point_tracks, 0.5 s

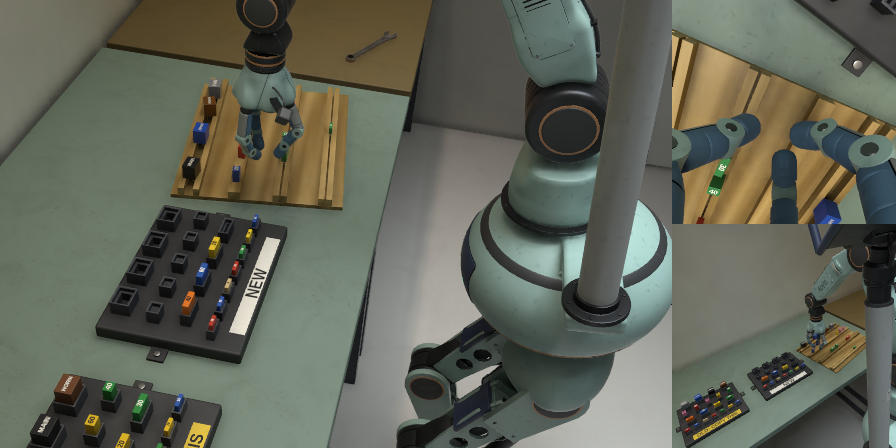R -118 -122 1297, -9 76 65, -99 -16 5, 20, tips 0 -27 146, 12 6 147, -12 7 147. Base. Camera 864, 7 -76 -65
0: (263.3, 80.7, 1.220)
1: (273.3, 148.3, 1.296)
2: (248.7, 144.5, 1.298)
3: (0.000, -0.027, 0.146)
4: (0.012, 0.006, 0.147)
5: (-0.012, 0.007, 0.147)
base: (0.000, 0.000, 0.000)

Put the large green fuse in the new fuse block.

0: (282.6, 67.4, 1.302)
1: (291.8, 131.4, 1.379)
2: (268.2, 128.2, 1.380)
3: (0.000, -0.027, 0.145)
5: (-0.011, 0.007, 0.147)
